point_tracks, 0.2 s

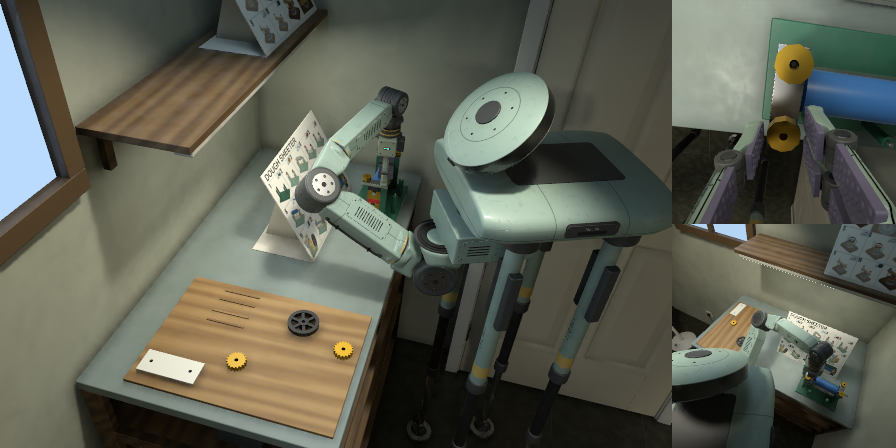R 147 -142 1688, -3 79 61, 17 -60 78, 32. Base. Camera 1082, 3 -79 -61
0: (387.3, 140.7, 1.615)
1: (383.0, 180.5, 1.668)
2: (384.7, 171.3, 1.709)
base: (0.000, 0.000, 0.000)

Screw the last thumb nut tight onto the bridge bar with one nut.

0: (387.2, 140.7, 1.615)
1: (383.8, 179.1, 1.674)
2: (383.8, 172.7, 1.702)
